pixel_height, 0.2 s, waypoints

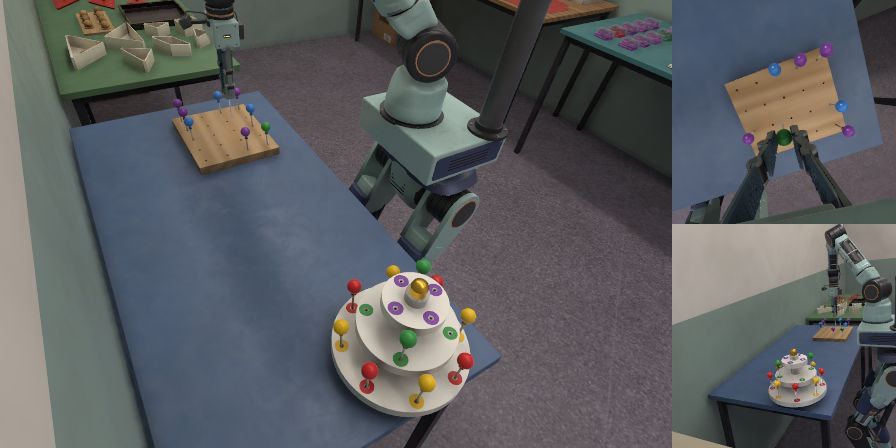R -254 532 1039, -2 100 0, -44 -1 90, 24. Base. Camera 701, 5 70 71, 100 -7 0

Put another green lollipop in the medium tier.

R228089207500508500496 B500500500
